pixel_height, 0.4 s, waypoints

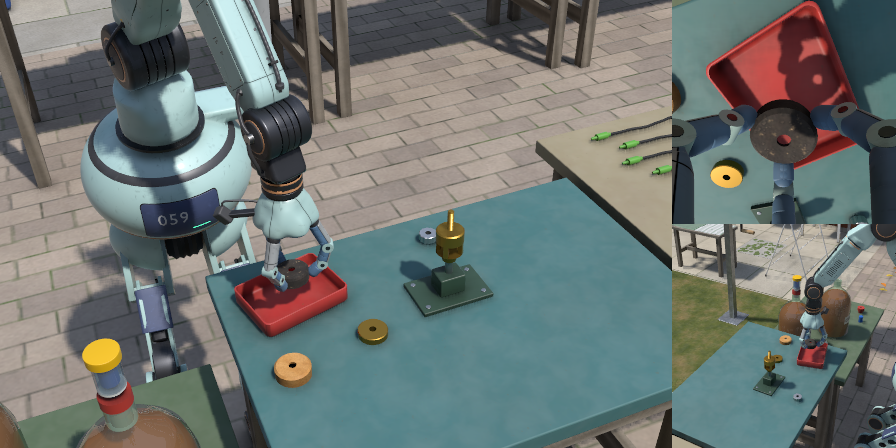R -110 798 956, 0 100 0, 43 0 90, 48, tips 0 -32 146, 27 16 146, -28 16 146. Camera 871, -3 60 80, 100 5 0

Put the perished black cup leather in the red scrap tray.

R291271070500500500485t500507498i491495497m510495497
